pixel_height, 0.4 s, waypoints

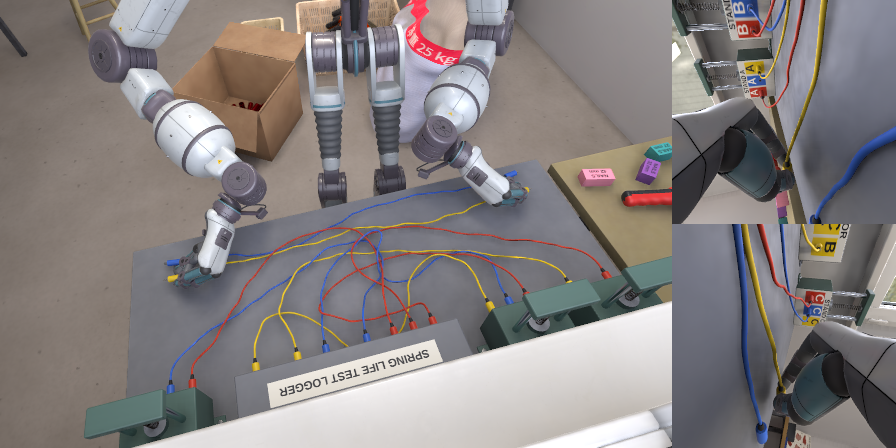R -395 801 427, -85 48 -20, 20 -6 -98, 0, tips 21 44 153, 24 73 155, 9 54 80. L 397 795 629, 84 49 24, -30 6 95, 0, tips 21 -44 153, 24 -72 155, 9 -54 80. Camera 828, -5 82 57, 100 6 0

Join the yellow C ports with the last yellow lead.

R173278061501479499501t501506499i501492498m500502499 L502201073501514500500t501495499i501507498m500499500
